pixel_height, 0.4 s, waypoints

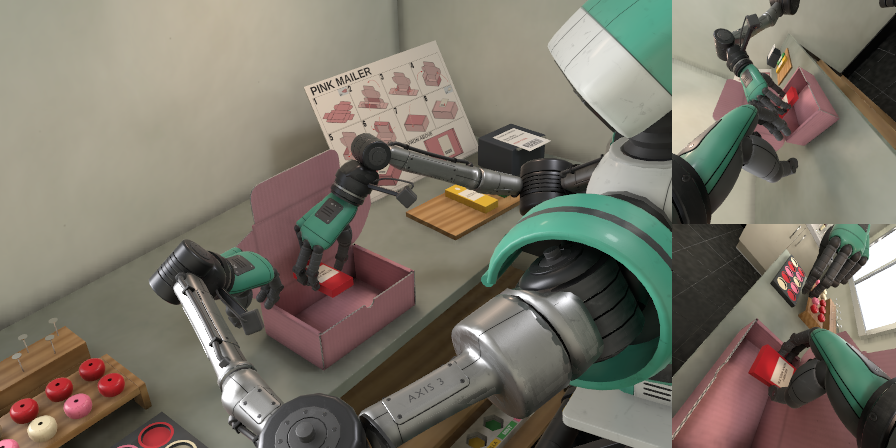R -82 688 1025, -14 98 14, -72 -1 -69, 45, tips 15 16 125, 24 76 125, 6 76 125, -10 42 56, -22 41 51. L -184 641 874, -16 92 37, -67 17 -73, 36, tips 15 -21 124, 24 -72 125, 6 -73 125, -10 -40 66, -21 -39 59. Base. Camera 808, -5 50 86, 100 9 0

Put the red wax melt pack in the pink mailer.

R328310041500500500485t501512499i499494499m500495499r500500500l501499501 L252309167500500500501t500500500i500500500m500500500r500500500l500500500 B500500500
